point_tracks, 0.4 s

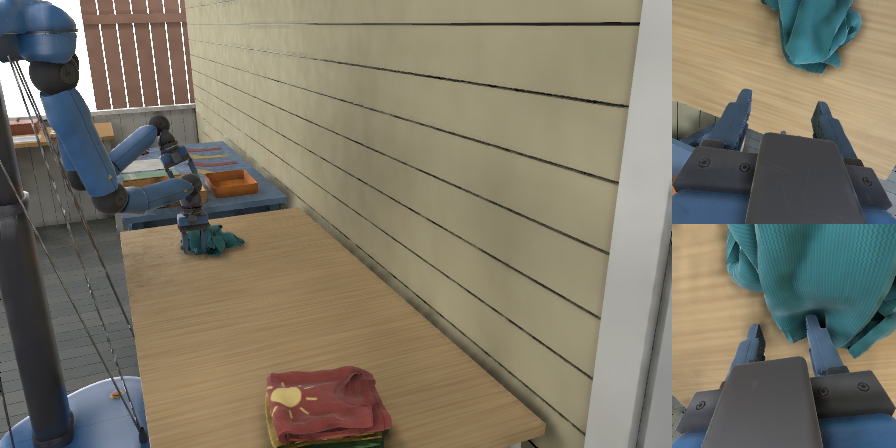R -478 84 2027, -1 95 32, 92 -12 38, 49. L -538 -150 2164, 41 90 18, -85 44 -28, 70. Base. Camera 753, -3 -94 -33
0: (191.4, 214.1, 1.989)
1: (183.6, 249.2, 2.014)
2: (204.0, 246.4, 2.040)
10: (171.2, 151.0, 2.143)
11: (174.8, 186.7, 2.152)
12: (197.6, 176.3, 2.177)
base: (0.000, 0.000, 0.000)

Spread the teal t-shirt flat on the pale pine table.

0: (191.4, 214.8, 1.990)
1: (184.4, 249.8, 2.016)
2: (203.0, 247.3, 2.040)
